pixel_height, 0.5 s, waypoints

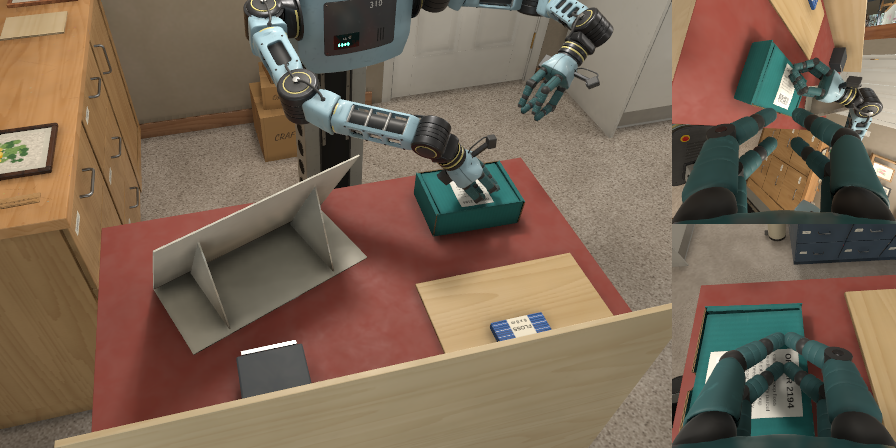R 333 879 944, 66 74 11, 17 -1 -98, 0, tips 18 -6 130, 19 7 130, -19 6 129, -19 -7 130. L 442 773 1099, -59 61 -52, -45 -79 -41, 15, tips 19 16 131, 19 -15 131, -19 -15 131, -19 16 131. Base. Camera 975, 0 72 69, 100 0 0

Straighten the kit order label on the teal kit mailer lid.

R485190090501500500500t500502499i500497498m500498500r500503499 L533107204499501496500t500500500i500500500m500499499r500500500 B500500500
